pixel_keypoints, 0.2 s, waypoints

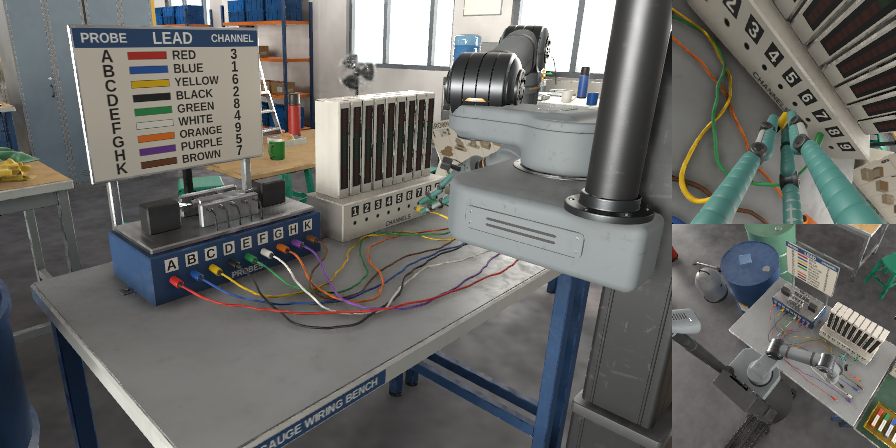R 243 -48 1411, -58 38 72, -44 -89 12, 18. Base. Camera 480, 0 -94 -33

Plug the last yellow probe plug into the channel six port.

R619442504588476505585466503
